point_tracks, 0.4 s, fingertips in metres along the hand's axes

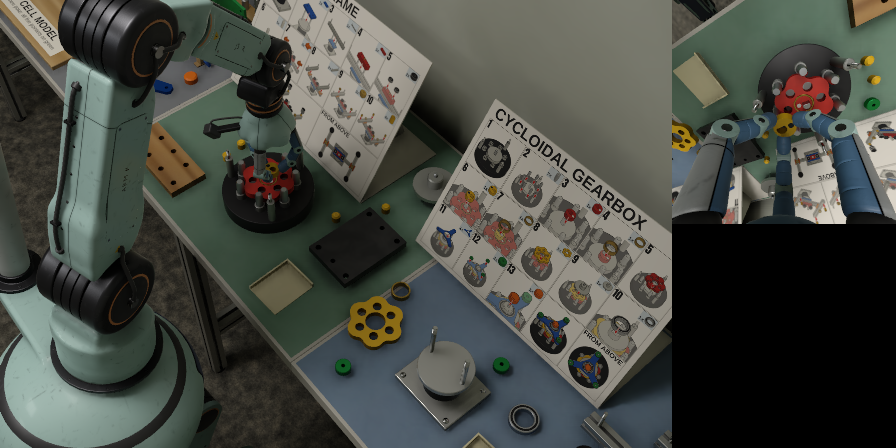R -112 -98 1486, 1 60 80, 27 -77 58, 21, tips 0 -18 146, 17 10 146, -16 9 146. Base. Camera 1265, 0 -59 -81
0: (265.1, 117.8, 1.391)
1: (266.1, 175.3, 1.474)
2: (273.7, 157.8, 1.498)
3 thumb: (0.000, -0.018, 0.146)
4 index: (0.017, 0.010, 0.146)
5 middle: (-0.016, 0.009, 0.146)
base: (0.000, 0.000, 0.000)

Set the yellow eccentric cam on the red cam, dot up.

0: (257.9, 114.8, 1.434)
1: (260.2, 166.9, 1.523)
2: (265.5, 156.1, 1.538)
3 thumb: (0.000, -0.008, 0.141)
4 index: (0.004, 0.003, 0.139)
5 middle: (-0.004, 0.002, 0.139)
